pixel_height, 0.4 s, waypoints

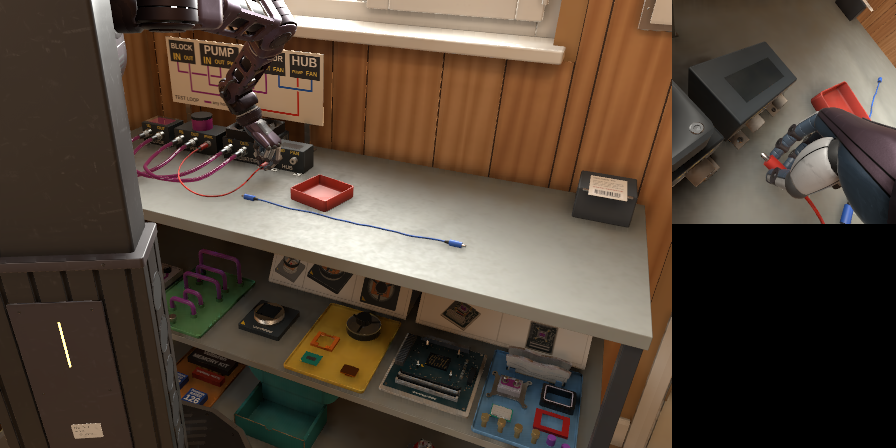R -170 557 1344, -19 98 6, 94 20 -27, 7, tips 13 29 104, 20 49 105, 2 47 104, -8 35 48, -18 34 43. Base. Camera 592, 1 48 88, 100 -2 0

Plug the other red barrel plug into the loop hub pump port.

R268162041505513513493t502528486i497486494m503487493r500500500l500500500
